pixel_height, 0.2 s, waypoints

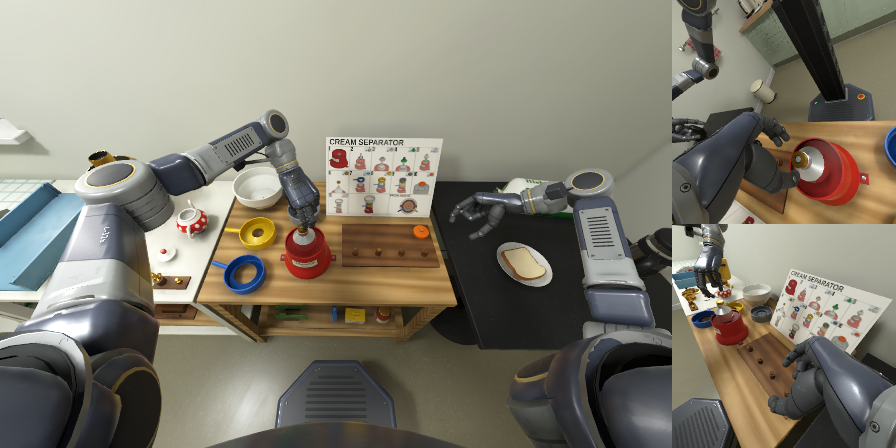R 341 479 362, -49 82 -30, -52 0 85, 32, tips 15 14 124, 15 79 125, 6 44 74, -10 40 66, -21 39 60. L -99 484 397, 0 100 0, -59 0 81, 47, tips 15 -16 125, 24 -78 125, 6 -77 125, -10 -40 66, -22 -39 59. Base. Head 0 52. Camera 712, 0 79 61, 100 0 0

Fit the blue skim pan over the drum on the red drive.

R463226233500500500499t500500500m500500500r500500499l500500500 L300217228t500500500i500500500m500500500r500500499l500500500 B510522498 E501500
